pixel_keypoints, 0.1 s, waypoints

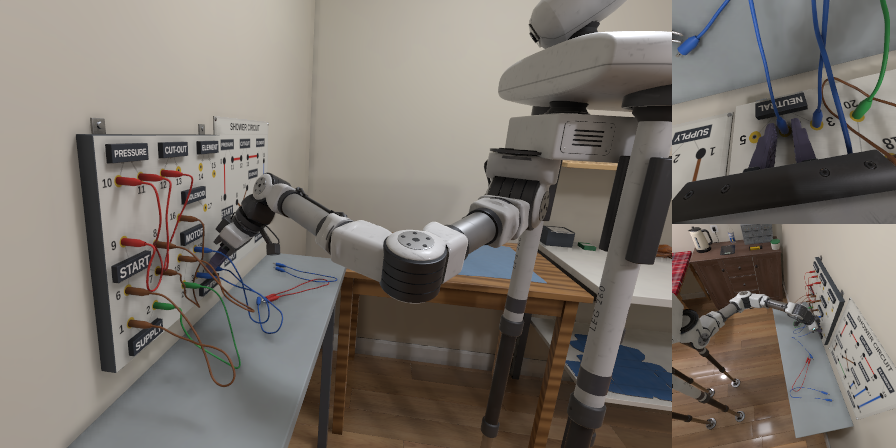R -277 93 843, -64 72 26, -14 22 -97, 22. Base. Camera 1247, 6 -97 -24

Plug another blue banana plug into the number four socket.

R408503500383554504374565496 B500500500
